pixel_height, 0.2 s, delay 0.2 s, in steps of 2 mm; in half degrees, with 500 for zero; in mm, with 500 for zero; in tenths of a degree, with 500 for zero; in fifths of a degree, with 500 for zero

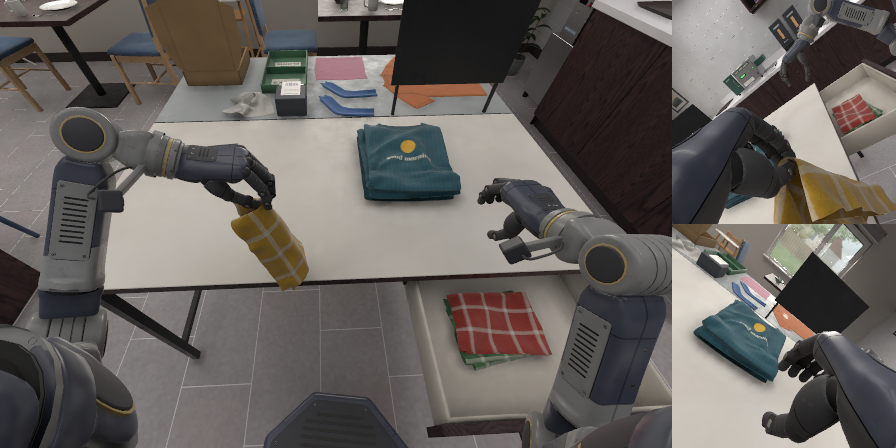R 290 409 338, -3 91 40, -7 -41 91, 52, tips 15 13 124, 21 80 126, 4 80 125, -13 81 122, -27 83 109. L -132 362 328, 40 91 6, -90 41 -13, 0, tips 16 -44 123, 21 -58 126, 4 -58 125, -12 -52 122, -27 -54 109. Base. Head 5 52. Camera 1430, 0 79 62, 100 0 0

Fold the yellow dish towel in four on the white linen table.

R489215510500500500501t500500500i500501500m500500500r500500500l500501500 L260203534500500500500t502484493i499512496m501505497r500500500l500500500 B455446495
